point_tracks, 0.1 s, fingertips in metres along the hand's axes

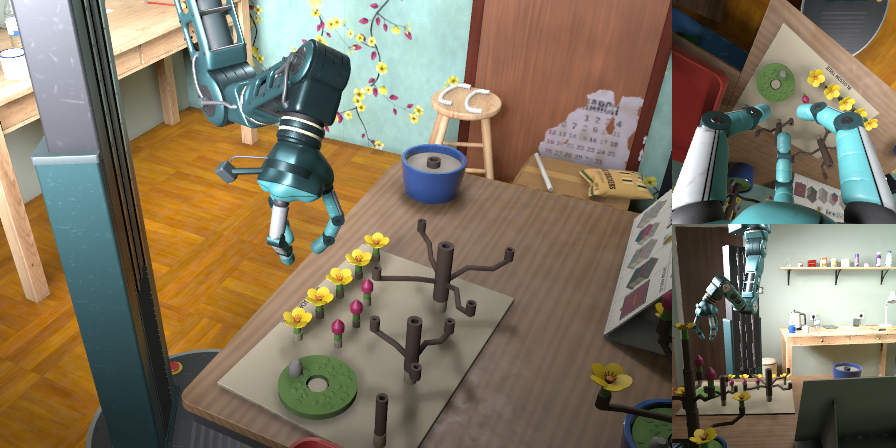R -54 29 960, -1 83 55, 43 -49 75, 36, tips 0 -27 152, 23 13 152, -23 13 152. Base. Camera 824, 0 -83 -55
0: (294.9, 168.6, 0.894)
1: (287.0, 254.1, 0.939)
2: (306.1, 233.4, 0.982)
3 thumb: (0.000, -0.027, 0.152)
4 index: (0.023, 0.013, 0.152)
5 middle: (-0.023, 0.013, 0.152)
base: (0.000, 0.000, 0.000)

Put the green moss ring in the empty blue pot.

0: (287.3, 167.9, 0.892)
1: (280.7, 253.6, 0.938)
2: (300.1, 232.7, 0.980)
4 index: (0.023, 0.014, 0.152)
5 middle: (-0.023, 0.014, 0.152)
